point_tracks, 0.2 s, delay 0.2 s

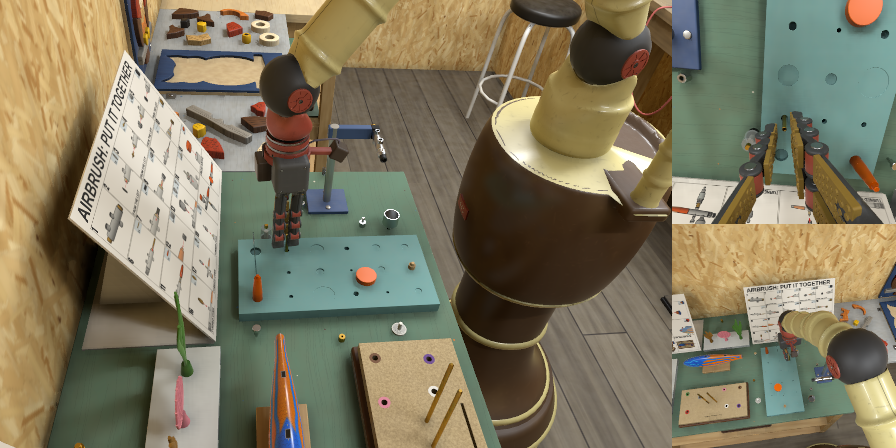R -89 14 922, -9 72 69, 26 68 -68, 15. Base. Camera 713, 10 -73 -68
0: (285.2, 176.0, 0.840)
1: (281.1, 224.0, 0.934)
2: (285.0, 238.1, 0.910)
base: (0.000, 0.000, 0.000)

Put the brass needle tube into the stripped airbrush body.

0: (285.6, 177.2, 0.842)
1: (281.3, 224.9, 0.937)
2: (285.3, 239.1, 0.913)
